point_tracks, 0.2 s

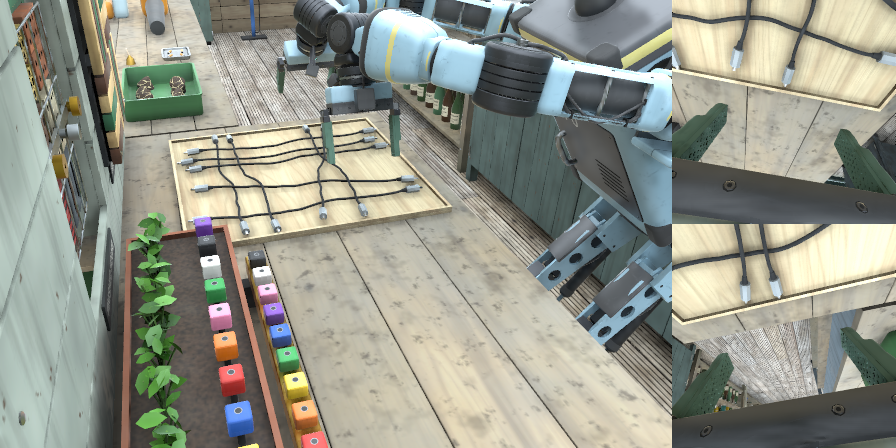R -72 -328 1410, -14 49 86, -96 16 -25, 110. L 50 -127 1081, 9 98 19, 97 -14 22, 110. Base. Camera 577, 0 -86 -52
0: (310.1, 45.7, 1.307)
1: (331.0, 80.8, 1.426)
2: (277.6, 86.4, 1.394)
10: (356.8, 84.6, 1.057)
11: (396.6, 148.6, 1.095)
12: (327.7, 156.5, 1.066)
base: (0.000, 0.000, 0.000)

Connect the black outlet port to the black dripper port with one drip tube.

0: (310.4, 56.2, 1.318)
1: (323.5, 90.9, 1.433)
2: (286.8, 95.2, 1.411)
10: (356.6, 97.2, 1.069)
11: (385.7, 161.2, 1.102)
12: (338.6, 166.9, 1.083)
